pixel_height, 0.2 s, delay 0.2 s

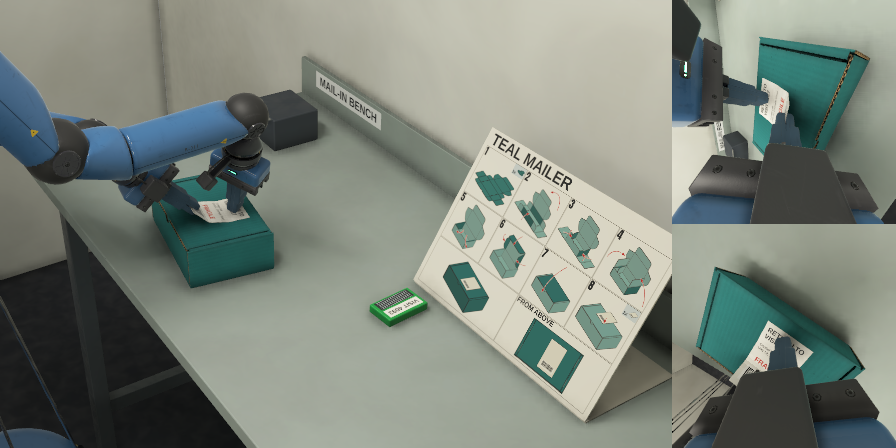R -170 961 1561, -14 94 31, 88 26 -39, 0. L -247 946 1529, 65 70 30, -64 71 -28, 0. Base. Camera 1055, 1 54 84, 100 -1 0

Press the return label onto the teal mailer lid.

R235204090500500500501 L188203110499500500516 B500500500
